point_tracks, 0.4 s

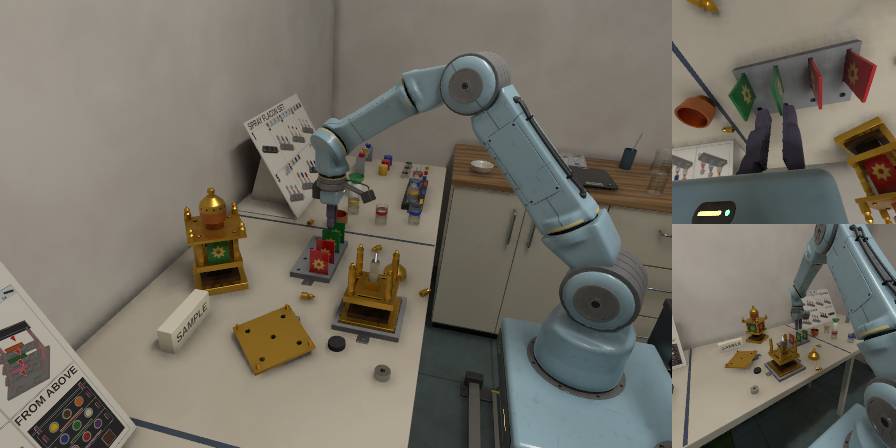R -12 -7 1067, -3 89 46, -25 44 -86, 15. Base. Camera 590, 3 -89 -46
0: (331.4, 172.5, 1.012)
1: (332.0, 216.9, 1.082)
2: (328.1, 223.2, 1.052)
base: (0.000, 0.000, 0.000)

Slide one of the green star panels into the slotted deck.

0: (330.8, 173.6, 1.015)
1: (331.5, 217.7, 1.085)
2: (327.5, 224.1, 1.056)
